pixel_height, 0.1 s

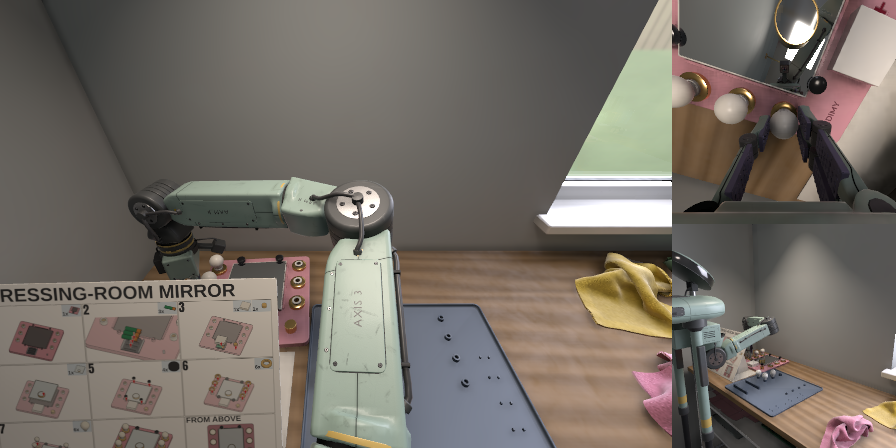R -315 486 418, 0 100 0, 38 0 -93, 34. Base. Camera 549, 0 56 83, 100 0 0

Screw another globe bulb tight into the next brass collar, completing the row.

R198295063500501500510 B500500500
